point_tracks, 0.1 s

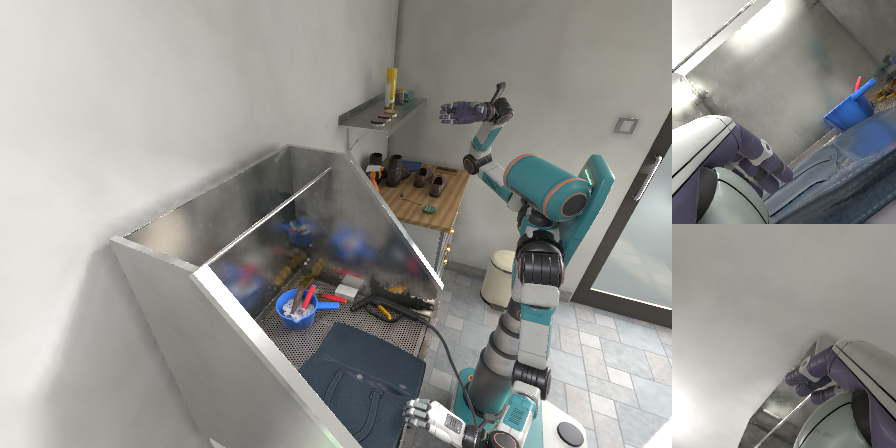R 408 -375 1055, -49 35 -80, -87 -20 45, 93, tips 15 -10 122, 21 103 119, 4 105 123, -13 105 119, -28 101 98. L 222 532 898, -60 41 69, 61 79 7, 49, tips 15 -15 122, 21 -80 123, 4 -80 123, -12 -81 119, -27 -82 106. Camera 1802, -1 -84 -54
0: (465.9, 106.1, 1.150)
1: (478.2, 108.8, 1.029)
2: (442.0, 107.6, 1.080)
3: (0.015, -0.010, 0.122)
4: (0.021, 0.103, 0.119)
5: (0.004, 0.105, 0.123)
6: (-0.013, 0.105, 0.119)
7: (-0.028, 0.101, 0.098)
10: (451.2, 414.0, 0.815)
11: (422.2, 423.3, 0.900)
12: (407.3, 404.7, 0.895)
13: (0.015, -0.015, 0.122)
14: (0.021, -0.080, 0.123)
15: (0.004, -0.080, 0.123)
16: (-0.012, -0.081, 0.119)
17: (-0.027, -0.082, 0.106)

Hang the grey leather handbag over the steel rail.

0: (465.9, 106.1, 1.150)
1: (478.1, 108.8, 1.029)
2: (442.0, 107.6, 1.080)
10: (442.4, 411.5, 0.829)
11: (414.7, 420.9, 0.914)
12: (399.9, 402.5, 0.910)
13: (0.014, -0.015, 0.122)
14: (0.021, -0.079, 0.123)
15: (0.004, -0.079, 0.123)
16: (-0.012, -0.080, 0.120)
17: (-0.027, -0.082, 0.107)
